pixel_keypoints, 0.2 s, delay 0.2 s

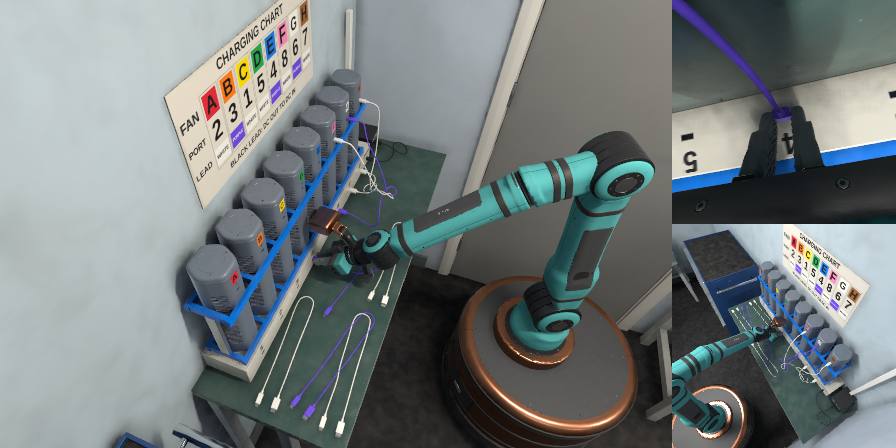R -48 102 1256, -76 16 63, -37 70 -61, 15. Camera 1833, 0 -66 -75

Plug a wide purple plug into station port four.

R514543500486541504480560497
